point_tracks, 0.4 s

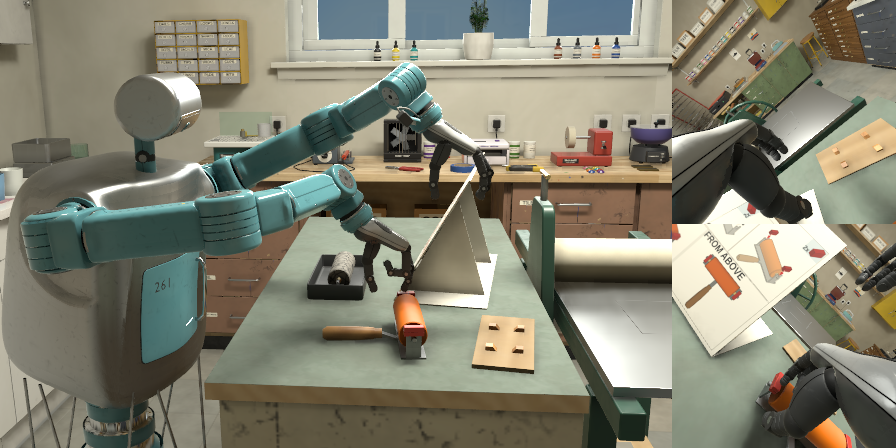R 102 118 1401, 2 97 23, 100 -2 -1, 27, tips 15 17 124, 16 76 125, 7 44 73. L 228 -60 1367, 2 97 23, -100 1 3, 68, tips 15 -5 125, 21 -88 126, 4 -88 126. Base. Camera 511, -1 -97 -23
0: (388.1, 223.4, 1.374)
1: (375.9, 284.6, 1.401)
2: (400.6, 284.2, 1.401)
3: (0.015, 0.017, 0.124)
4: (0.016, 0.076, 0.125)
5: (0.007, 0.044, 0.073)
10: (458.7, 126.6, 1.340)
11: (433.5, 191.3, 1.369)
12: (480.9, 190.8, 1.366)
13: (0.015, -0.005, 0.125)
14: (0.021, -0.088, 0.126)
15: (0.004, -0.088, 0.126)
base: (0.000, 0.000, 0.000)

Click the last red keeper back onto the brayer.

0: (388.0, 232.0, 1.377)
1: (375.4, 292.8, 1.405)
2: (400.4, 292.5, 1.404)
4: (0.015, 0.077, 0.126)
5: (0.006, 0.043, 0.074)
10: (458.9, 126.7, 1.340)
11: (433.7, 191.4, 1.369)
12: (481.0, 190.9, 1.366)
13: (0.016, -0.005, 0.125)
